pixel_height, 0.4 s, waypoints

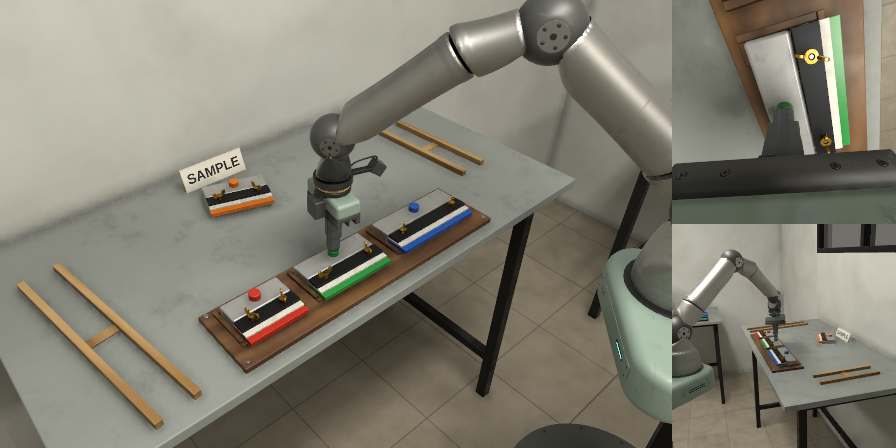R -6 703 860, 0 100 0, 50 0 -86, 0. Camera 768, 0 61 79, 100 0 0

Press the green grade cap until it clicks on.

R332245056501500500500
